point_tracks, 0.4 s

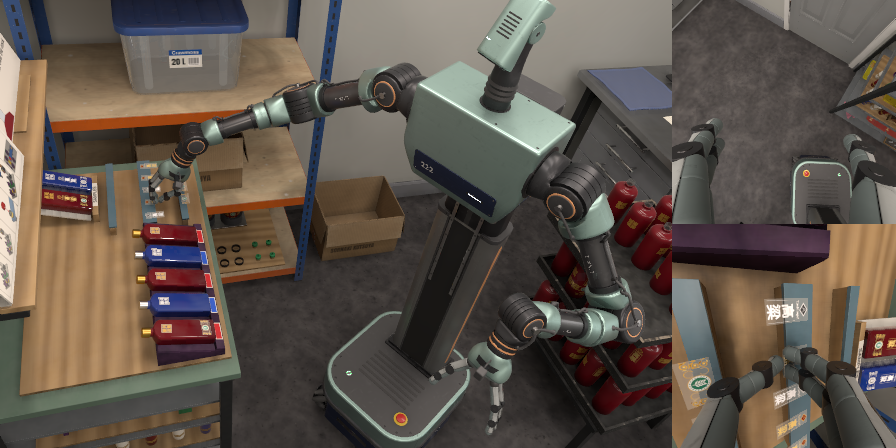R -522 -78 1775, -56 67 49, -78 -22 -59, 0, tips 0 -9 145, 12 7 147, -12 6 147. L 267 373 1264, -41 83 39, -73 -55 41, 126, tips 0 75 145, 12 -74 147, -12 -74 147. Base. Camera 1331, 13 -69 -71
0: (175.1, 167.5, 1.716)
1: (160.9, 197.4, 1.781)
2: (154.5, 195.7, 1.769)
3: (0.000, -0.009, 0.145)
4: (0.012, 0.007, 0.147)
5: (-0.012, 0.006, 0.147)
10: (491.2, 358.8, 1.217)
11: (434.4, 378.1, 1.293)
12: (491.1, 425.0, 1.234)
13: (0.000, 0.075, 0.145)
14: (0.012, -0.074, 0.147)
15: (-0.012, -0.074, 0.147)
base: (0.000, 0.000, 0.000)

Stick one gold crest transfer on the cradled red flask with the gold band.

0: (173.3, 161.9, 1.700)
1: (159.1, 192.3, 1.765)
2: (152.5, 190.6, 1.753)
3: (0.000, -0.001, 0.142)
4: (0.012, 0.002, 0.144)
5: (-0.012, -0.001, 0.144)
10: (491.3, 358.8, 1.217)
11: (434.4, 378.1, 1.293)
12: (491.1, 425.0, 1.234)
